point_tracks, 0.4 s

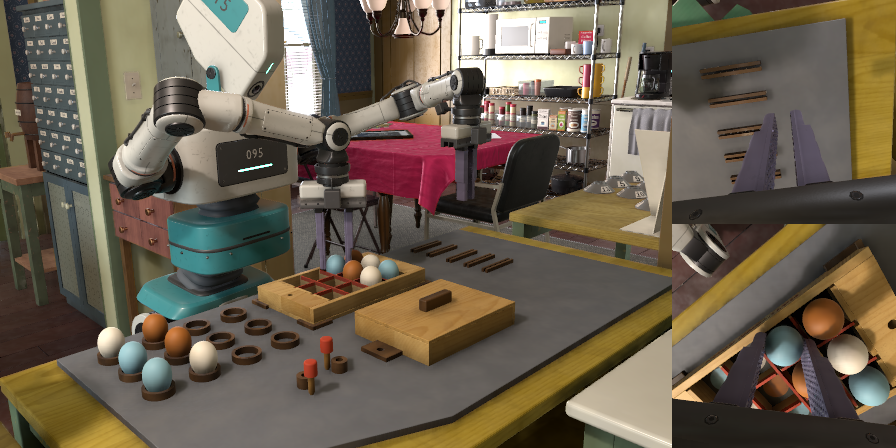R 0 77 1372, 4 96 26, 100 -2 -6, 40. L 303 -69 1576, 4 96 26, 74 -20 64, 16. Base. Camera 494, -3 -96 -26
0: (332.8, 203.7, 1.341)
1: (320.3, 261.2, 1.374)
2: (349.6, 260.7, 1.371)
10: (465.4, 142.3, 1.544)
11: (469.4, 192.1, 1.587)
12: (459.9, 194.8, 1.564)
base: (0.000, 0.000, 0.000)

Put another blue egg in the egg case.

0: (332.6, 203.9, 1.341)
1: (316.3, 261.6, 1.375)
2: (353.5, 260.9, 1.370)
10: (465.4, 142.3, 1.544)
11: (469.3, 192.1, 1.587)
12: (459.8, 194.8, 1.564)
